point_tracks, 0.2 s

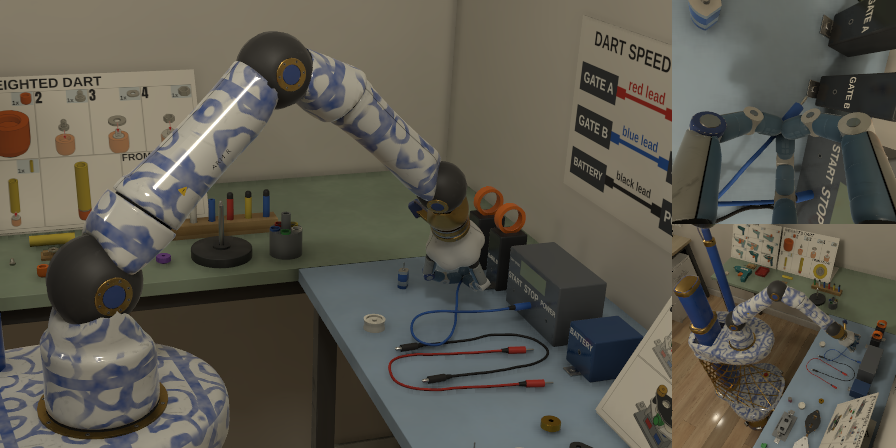R 208 89 1628, 23 57 79, 96 -25 -10, 1, tips 0 -10 133, 5 3 130, -8 6 133. Base. Camera 722, 3 -93 -37
0: (452.5, 236.7, 1.533)
1: (456.0, 279.1, 1.629)
2: (468.8, 275.9, 1.627)
3: (0.000, -0.010, 0.133)
4: (0.005, 0.003, 0.130)
5: (-0.008, 0.006, 0.133)
base: (0.000, 0.000, 0.000)

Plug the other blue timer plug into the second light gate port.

0: (438.7, 235.8, 1.558)
1: (456.6, 277.1, 1.648)
2: (468.2, 275.4, 1.641)
3: (0.000, -0.002, 0.128)
4: (-0.002, -0.001, 0.126)
5: (0.002, -0.001, 0.125)
